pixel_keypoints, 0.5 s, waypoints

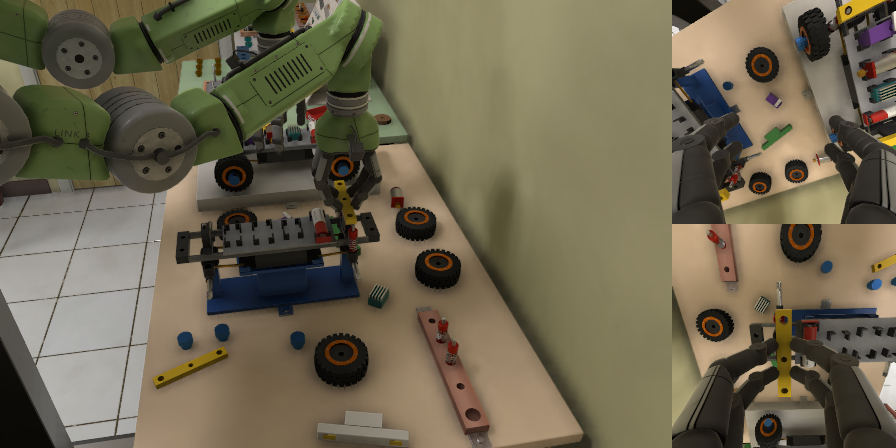R 14 -44 891, -1 81 59, -98 10 -15, 11, tips 19 -13 147, 18 14 147, -18 13 146, -18 -14 146. L -101 -171 1030, 1 81 58, 27 -56 78, 100, tips 18 58 147, 18 -58 147, -18 -58 147, -18 58 147. Base. Camera 670, 0 -81 -58

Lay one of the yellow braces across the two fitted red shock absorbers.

R512358509516458508504459510t500514494i500480491m500480491r500518491 L440265499455339501432383497t500500500i500500500m500500500r500500500 B500500500
